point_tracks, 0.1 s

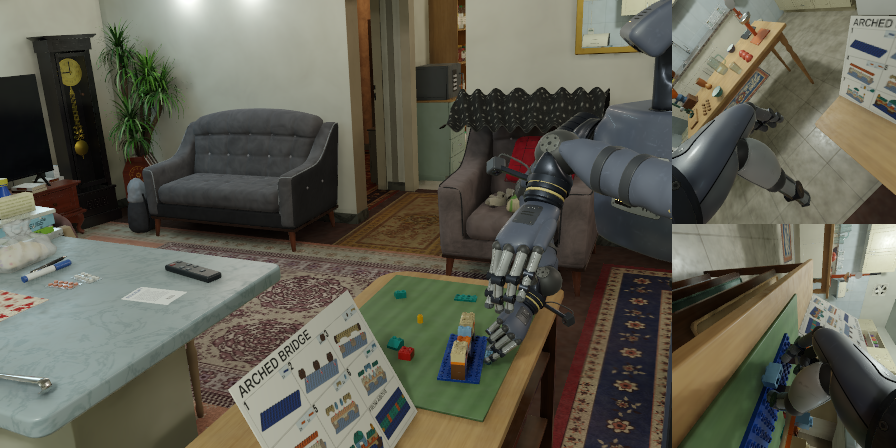R 368 307 1530, -64 67 37, -27 26 -93, 28, tips 15 17 125, 15 77 126, 6 44 74, -10 40 66, -21 39 60. L 273 101 987, 6 96 29, 70 -25 67, 96, tips 15 12 123, 21 -106 124, 4 -106 125, -13 -107 122, -28 -104 102. Base. Camera 792, -6 -96 -29
0: (527.2, 320.7, 1.485)
1: (489.9, 347.1, 1.552)
2: (489.0, 356.2, 1.507)
3: (0.015, 0.017, 0.125)
4: (0.015, 0.077, 0.126)
5: (0.006, 0.044, 0.074)
6: (-0.010, 0.040, 0.066)
7: (-0.021, 0.039, 0.060)
10: (514.0, 213.7, 0.952)
11: (531.3, 277.0, 1.026)
12: (492.3, 300.9, 0.948)
13: (0.015, 0.012, 0.123)
14: (0.021, -0.106, 0.124)
15: (0.004, -0.106, 0.125)
16: (-0.013, -0.107, 0.122)
17: (-0.028, -0.104, 0.102)
base: (0.000, 0.000, 0.000)

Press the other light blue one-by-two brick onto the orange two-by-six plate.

0: (527.4, 324.1, 1.487)
1: (490.1, 350.4, 1.555)
2: (489.2, 359.5, 1.510)
10: (514.1, 213.7, 0.952)
11: (531.5, 277.0, 1.026)
12: (492.5, 300.9, 0.948)
